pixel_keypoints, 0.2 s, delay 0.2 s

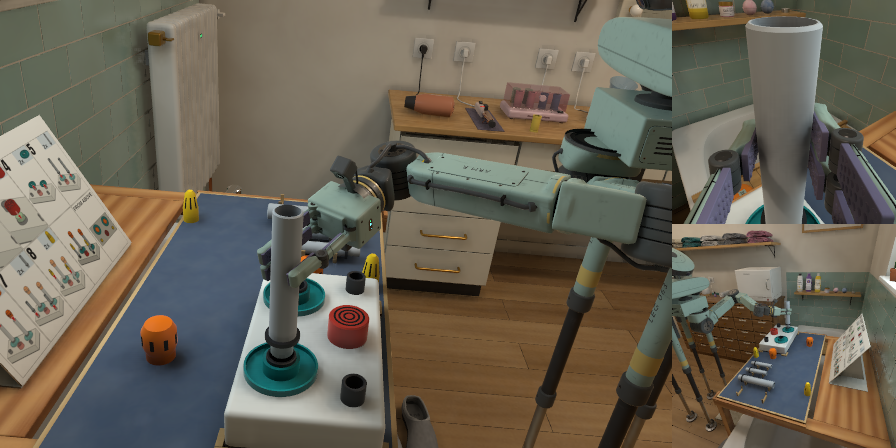R -61 51 680, -60 53 -59, -79 -34 51, 34. Base. Camera 603, 8 -89 -46

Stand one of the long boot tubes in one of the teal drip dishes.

R507495507464583509434561505 B500500500
